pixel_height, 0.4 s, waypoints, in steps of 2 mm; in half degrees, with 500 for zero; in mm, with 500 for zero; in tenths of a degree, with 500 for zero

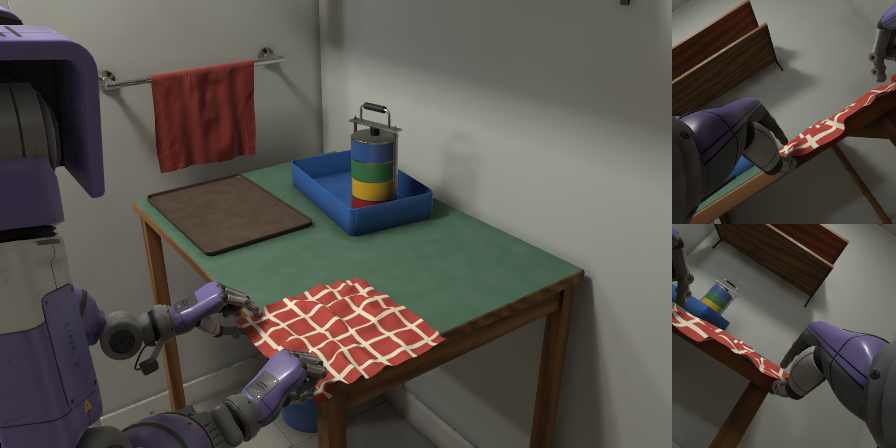R -49 668 842, 60 57 57, 42 -82 39, 13, tips 15 26 124, 15 65 126, 6 43 75, -10 40 66. L -167 669 1012, 75 57 33, -52 82 -23, 12, tips 15 -27 124, 15 -64 126, 6 -43 74, -10 -40 66. Base. Camera 1461, -1 43 90, 100 2 0

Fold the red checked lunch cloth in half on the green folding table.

R311383394500500500490t500506500i501490500m500500499r500500500 L247323394500500500490t500494500i501510500m500500500r500500500
